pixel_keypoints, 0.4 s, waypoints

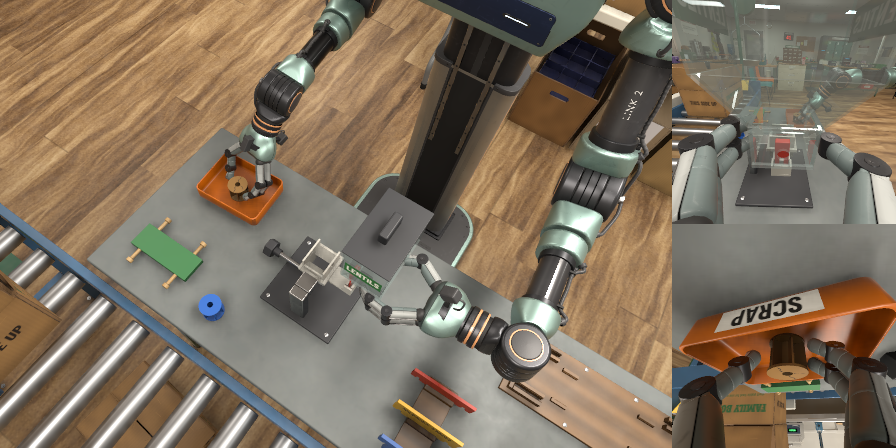R -213 -91 1047, -44 71 54, 71 65 -27, 51, tips 0 -34 146, 12 33 147, -12 34 146. L 72 82 756, -83 -45 34, 56 -72 41, 55, tips 0 36 145, 12 -36 147, -12 -36 147. Base. Camera 1725, 5 -46 -88

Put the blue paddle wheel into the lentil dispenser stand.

R421360454389414456415447454t500495500i500504500m500503500 L610631500553553496534595504t500477494i500519497m500519497 B500500500
